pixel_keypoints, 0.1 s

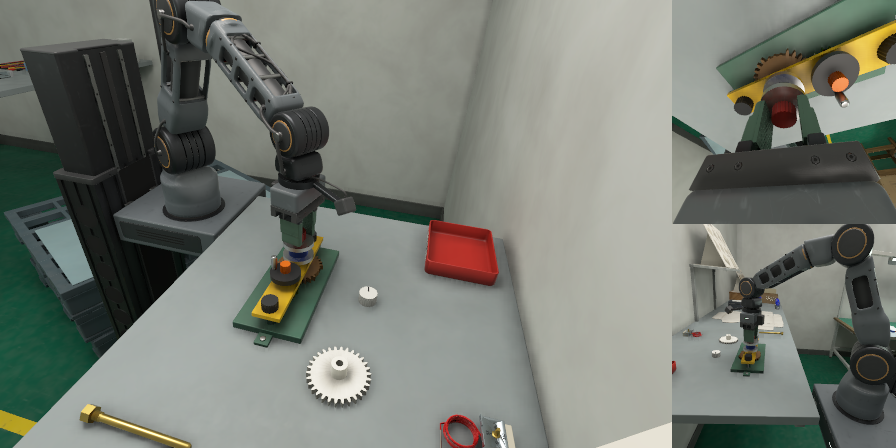R -69 15 680, -6 85 53, -46 45 -77, 33. Base. Camera 482, 5 -85 -53

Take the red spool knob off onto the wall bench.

R462421500464507482459515519 B500500500
